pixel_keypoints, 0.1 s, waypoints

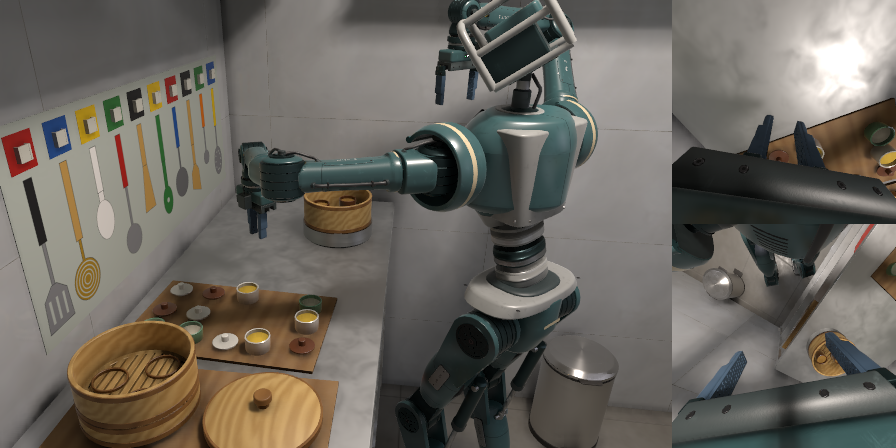R 313 -331 1365, -1 91 41, -80 24 -55, 110. L -205 19 1369, -1 91 41, 68 30 -66, 30. Base. Camera 711, 1 -91 -41

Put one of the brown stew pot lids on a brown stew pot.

R622239500 L400464470409534470398524471 B500500500
